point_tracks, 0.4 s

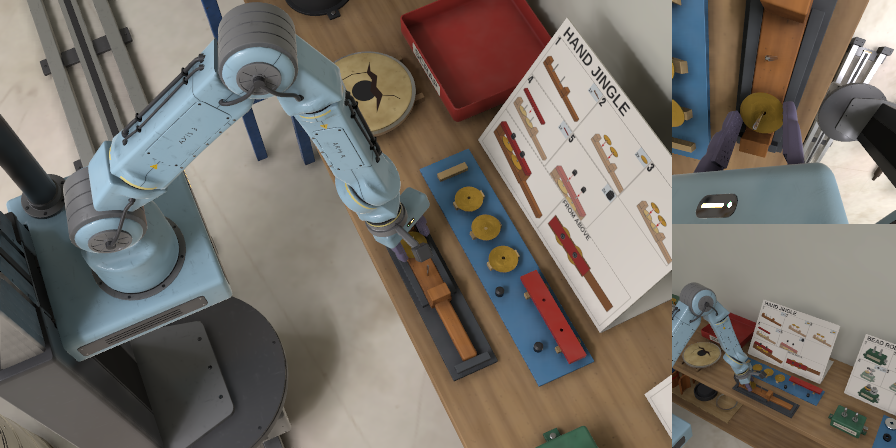R 115 48 1548, 34 59 73, -63 72 -29, 49. Camera 1454, -10 -45 -89
0: (381.2, 209.0, 1.460)
1: (414.9, 236.6, 1.558)
2: (390.1, 266.3, 1.538)

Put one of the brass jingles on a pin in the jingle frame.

0: (381.3, 210.9, 1.467)
1: (414.5, 239.0, 1.564)
2: (390.8, 267.4, 1.545)
